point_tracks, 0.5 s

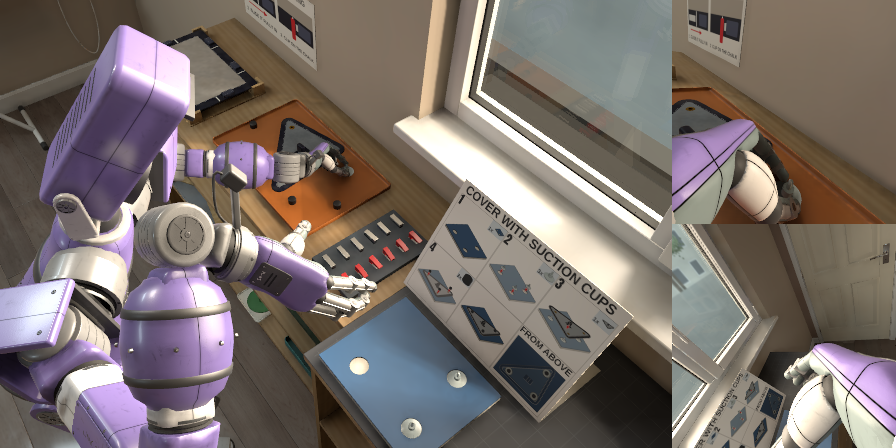R -2 45 777, 46 -15 87, 69 68 -25, 96, tips 15 -12 123, 21 106 124, 4 106 125, -13 107 122. L 24 -155 1651, 75 37 55, 8 77 -63, 12, tips 15 -28 124, 15 -66 126, 6 -43 74, -10 -40 66. Base. Camera 1195, -1 -64 -77
0: (283.7, 278.8, 0.672)
1: (303.4, 226.8, 0.792)
2: (365.2, 289.6, 0.763)
3: (0.015, -0.012, 0.123)
4: (0.021, 0.106, 0.124)
5: (0.004, 0.106, 0.125)
6: (-0.013, 0.107, 0.122)
10: (310.2, 146.9, 1.584)
11: (344.4, 170.6, 1.641)
12: (343.4, 162.3, 1.661)
13: (0.015, -0.028, 0.124)
14: (0.015, -0.066, 0.126)
15: (0.006, -0.043, 0.074)
16: (-0.010, -0.040, 0.066)
base: (0.000, 0.000, 0.000)

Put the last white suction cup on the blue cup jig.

0: (283.8, 278.8, 0.672)
1: (303.5, 226.9, 0.792)
2: (365.2, 289.7, 0.763)
10: (310.1, 146.9, 1.585)
11: (344.1, 169.1, 1.644)
12: (343.5, 163.8, 1.657)
13: (0.015, -0.036, 0.124)
14: (0.016, -0.056, 0.126)
16: (-0.010, -0.040, 0.065)
